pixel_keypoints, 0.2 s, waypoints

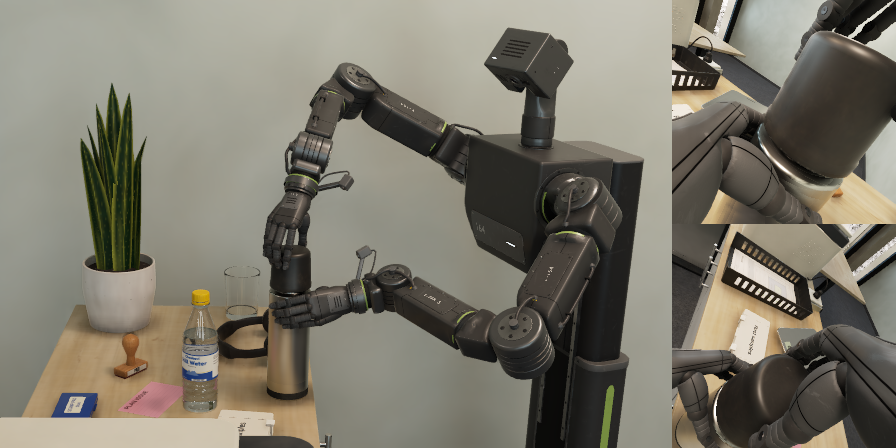R -79 60 1887, -4 96 29, -40 25 -88, 70, tips 11 -1 105, 18 82 106, 4 81 105, -11 78 102, -23 80 90. L -88 149 1913, -81 16 56, 54 -15 83, 71, tips 12 3 105, 18 -82 106, 3 -78 106, -11 -79 103, -23 -79 90. Camera 851, 4 -96 -27

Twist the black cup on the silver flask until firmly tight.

R458453500469541493443554505t505548492i499476501m500483499r500500500l500499500 L504605500464610497440624503t500458498i500519502m500516498r500509501l500499499
